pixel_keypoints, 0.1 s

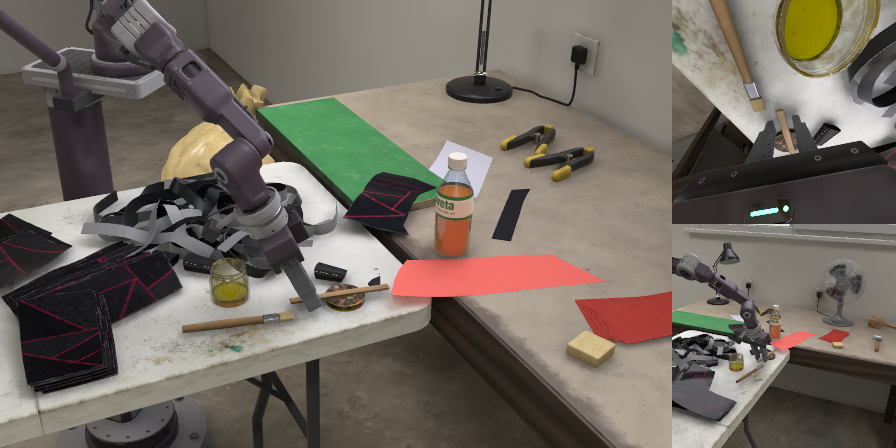R -42 110 1309, 39 75 53, -27 -46 85, 30. Camera 742, 0 -88 -48

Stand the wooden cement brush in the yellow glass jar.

R439512497
